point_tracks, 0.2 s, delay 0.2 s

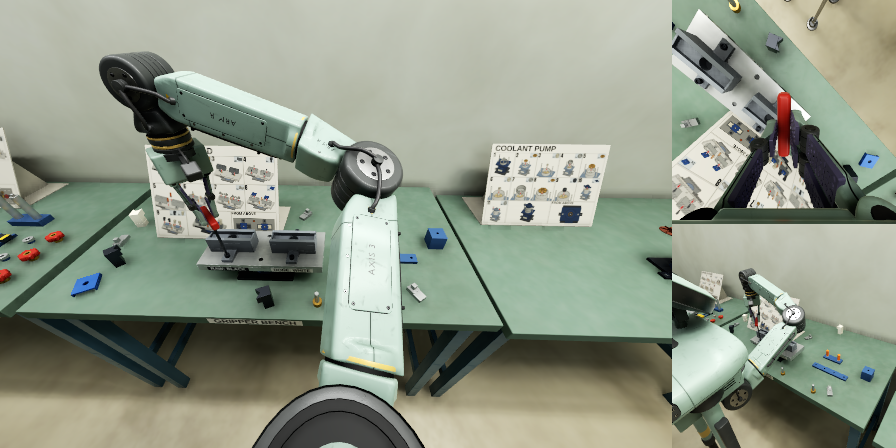R -286 -26 493, 0 75 66, -75 44 -50, 15. Base. Head 1 41. Camera 539, 0 -76 -65
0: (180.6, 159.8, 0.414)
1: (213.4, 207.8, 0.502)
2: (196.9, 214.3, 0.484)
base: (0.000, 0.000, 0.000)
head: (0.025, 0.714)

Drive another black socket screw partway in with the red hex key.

0: (182.2, 162.4, 0.418)
1: (210.9, 211.0, 0.502)
2: (201.5, 214.7, 0.492)
